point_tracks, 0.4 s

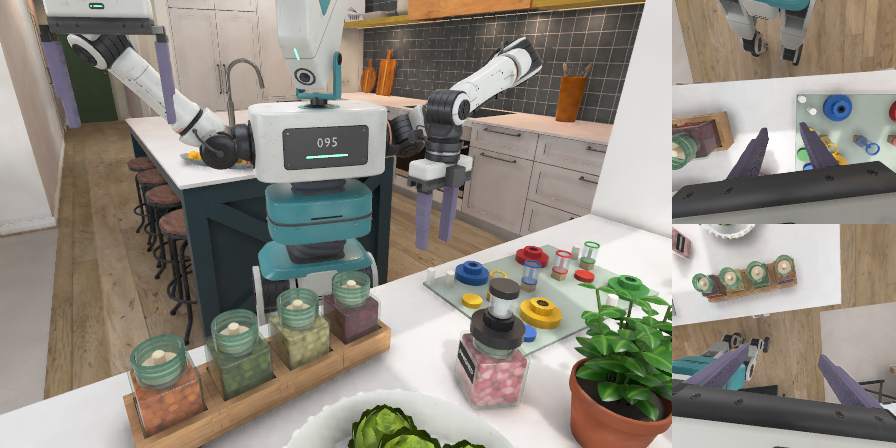R -332 -167 630, 0 92 39, -97 11 -24, 128. L 198 30 821, -1 92 39, 81 -22 54, 58. Base. Camera 500, 0 -92 -39
0: (105.2, 31.5, 0.583)
1: (172.9, 114.4, 0.647)
2: (69.5, 118.4, 0.612)
10: (438.5, 181.2, 0.774)
11: (445.0, 233.3, 0.841)
12: (419.0, 242.5, 0.800)
base: (0.000, 0.000, 0.000)

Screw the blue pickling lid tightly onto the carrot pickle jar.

0: (105.5, 31.5, 0.583)
1: (173.0, 114.5, 0.647)
2: (69.6, 118.4, 0.612)
10: (464.1, 186.7, 0.841)
11: (461.8, 232.4, 0.919)
12: (452.4, 245.4, 0.857)
